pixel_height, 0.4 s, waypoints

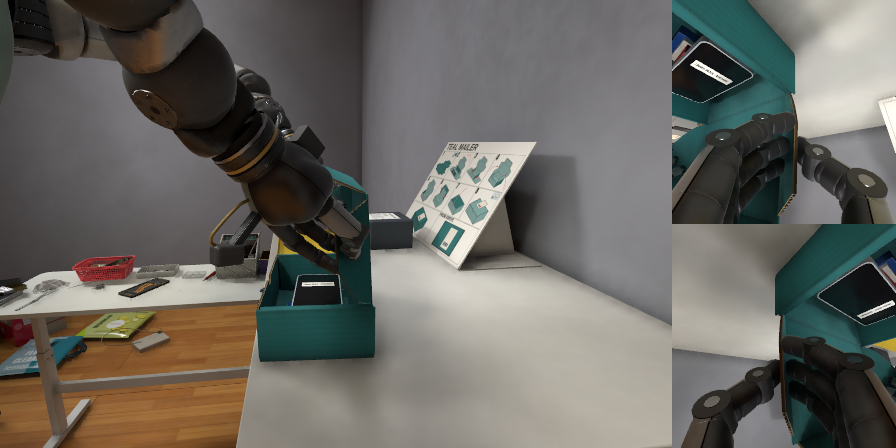R 9 117 399, 52 70 48, -70 2 72, 0, tips 0 -7 144, 23 6 145, 0 8 146, -23 8 146. L -6 119 662, 57 71 -42, 61 -3 79, 0, tips 0 13 143, 23 0 145, 0 -2 145, -23 -4 146. Base. Camera 269, 0 22 98, 100 1 0

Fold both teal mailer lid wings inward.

R329248145530551501500t500524487i500486493m500485493r500482491 L324214145469449497500t500477488i500511494m500512494r500517492 B500500500
